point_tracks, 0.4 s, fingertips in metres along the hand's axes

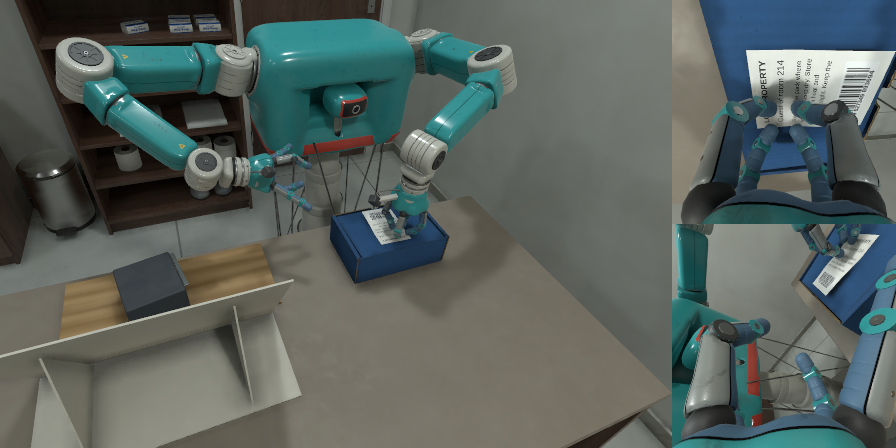R -75 -109 921, 89 0 45, -35 63 69, 40, tips 0 -27 123, 96 0 109, 0 27 123, -93 0 111. L 150 9 950, -9 69 71, -91 -35 22, 22, tips 0 18 123, 18 0 123, 0 -17 123, -18 0 123. Base. Camera 1531, 6 -76 -65
0: (248.5, 171.4, 0.867)
1: (305.5, 164.3, 0.901)
2: (297.7, 183.5, 0.942)
3 thumb: (0.000, -0.027, 0.123)
4 index: (0.096, 0.000, 0.109)
5 middle: (0.000, 0.027, 0.123)
6 ring: (-0.093, 0.000, 0.111)
10: (411.9, 187.5, 0.864)
11: (391.4, 223.5, 0.955)
12: (408.8, 230.1, 0.945)
13 thumb: (0.000, 0.018, 0.123)
14 index: (0.018, 0.000, 0.123)
15 middle: (0.000, -0.017, 0.123)
16 ring: (-0.018, 0.000, 0.123)
base: (0.000, 0.000, 0.000)

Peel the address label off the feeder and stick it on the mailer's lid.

0: (248.6, 171.9, 0.867)
1: (305.6, 164.9, 0.900)
2: (297.8, 183.9, 0.942)
6 ring: (-0.097, 0.000, 0.108)
10: (398.6, 183.1, 0.879)
11: (375.4, 219.1, 0.970)
12: (403.6, 228.9, 0.952)
13 thumb: (0.000, 0.022, 0.123)
14 index: (0.041, 0.000, 0.125)
15 middle: (0.000, -0.041, 0.126)
16 ring: (-0.022, 0.000, 0.123)
